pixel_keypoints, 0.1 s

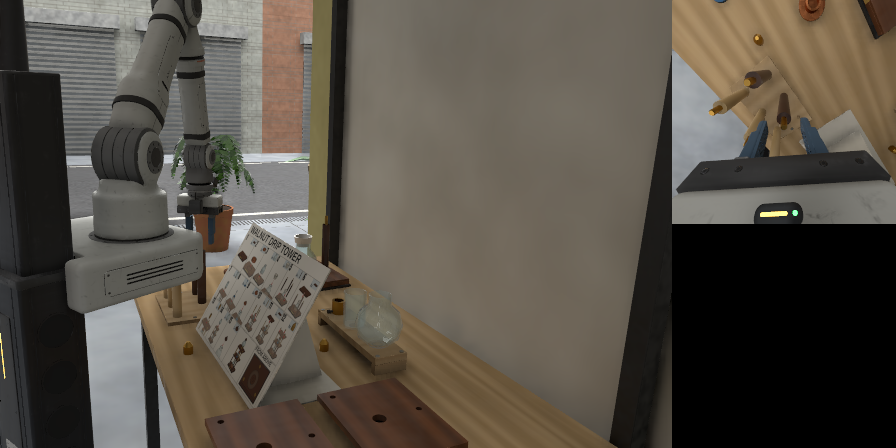R -366 41 1491, -3 98 22, 100 5 -8, 46. Base. Camera 1293, 3 -97 -22

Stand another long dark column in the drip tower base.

R364478506353541506377543506 B500500500
